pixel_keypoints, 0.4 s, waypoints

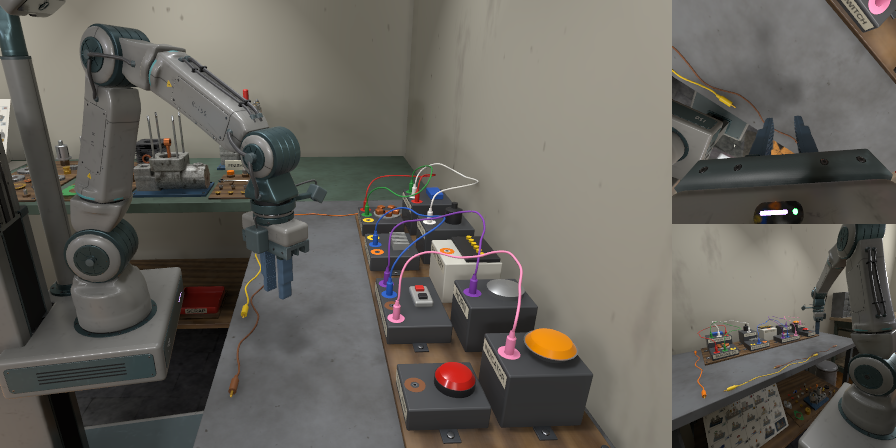R -97 103 771, 0 93 36, 72 24 -65, 28. Camera 495, 0 -93 -37

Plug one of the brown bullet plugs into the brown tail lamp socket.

R423502541401607481426615499
